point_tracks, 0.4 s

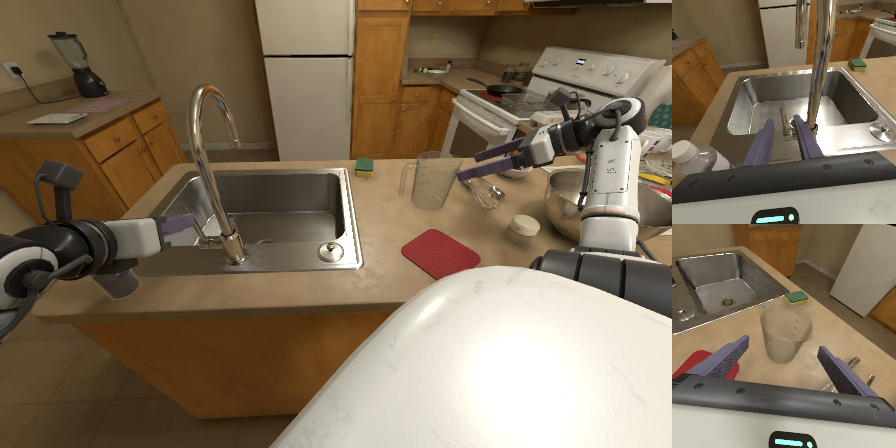R 357 -153 652, -61 13 78, 64 -49 59, 128. L -305 -5 472, -1 -17 98, 100 -8 0, 36. Camera 457, 0 -77 -64
0: (526.1, 147.9, 0.558)
1: (461.2, 175.3, 0.608)
2: (479.1, 155.6, 0.695)
10: (122.4, 234.4, 0.354)
11: (189.6, 219.4, 0.472)
12: (160.2, 221.7, 0.473)

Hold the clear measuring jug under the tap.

0: (517.2, 152.8, 0.580)
1: (455.4, 179.6, 0.632)
2: (474.0, 159.9, 0.718)
10: (121.9, 234.5, 0.354)
11: (189.3, 219.4, 0.472)
12: (159.9, 221.7, 0.472)
